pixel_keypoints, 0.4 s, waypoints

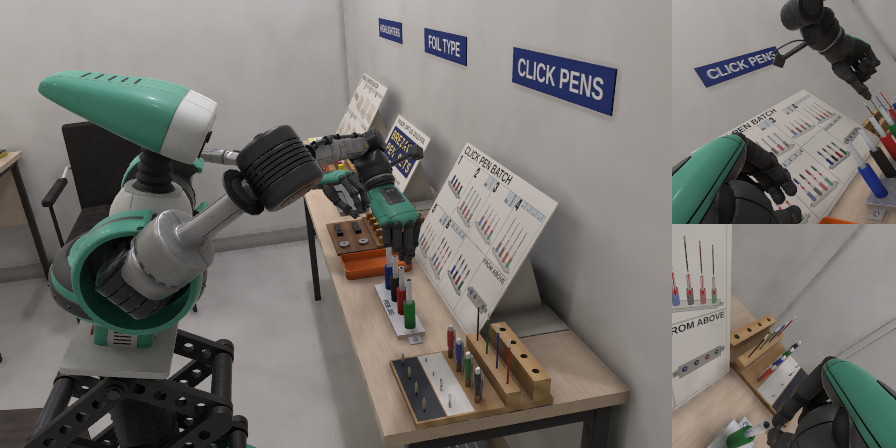R 131 61 1063, 9 93 36, 42 29 -86, 0, tips 15 36 124, 16 53 126, 6 44 71, -10 40 63, -21 40 57. L 49 -32 1343, 57 81 -13, -57 51 65, 8, tips 15 -35 125, 21 -58 125, 4 -59 126, -12 -59 122, -28 -61 110. Base. Camera 1446, -8 -91 -40

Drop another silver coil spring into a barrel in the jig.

R555440573555522571561528567t500502499i500498500m500500501r500500500l500500500 L491418500t500500500i500501501m500500500r500500500l500500500 B500500500
